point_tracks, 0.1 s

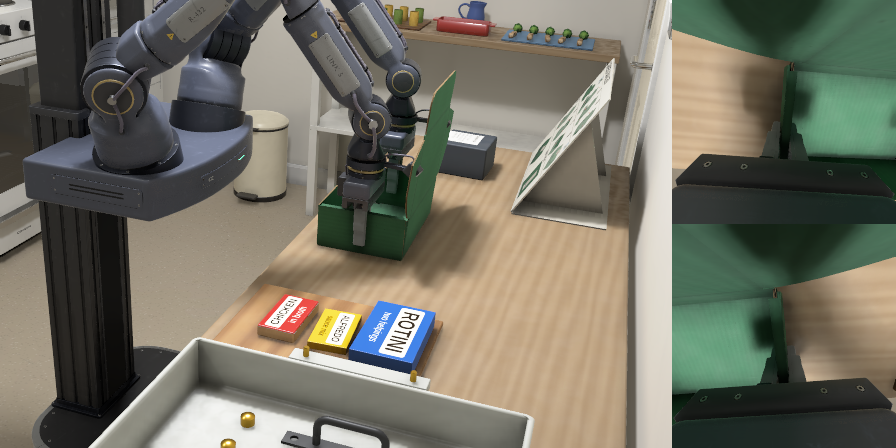R 45 23 1483, -6 92 40, -31 36 -88, 9. L 117 -79 1688, -7 93 37, -32 33 -89, 10. Base. Camera 644, 6 -91 -40
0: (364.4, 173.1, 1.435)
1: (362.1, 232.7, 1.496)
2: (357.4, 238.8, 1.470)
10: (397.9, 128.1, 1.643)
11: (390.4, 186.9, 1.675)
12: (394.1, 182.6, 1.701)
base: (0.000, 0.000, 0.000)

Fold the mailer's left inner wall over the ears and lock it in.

0: (363.9, 175.1, 1.439)
1: (361.4, 234.5, 1.499)
2: (357.1, 240.2, 1.475)
10: (397.9, 134.1, 1.648)
11: (390.5, 192.2, 1.682)
12: (393.8, 188.2, 1.706)
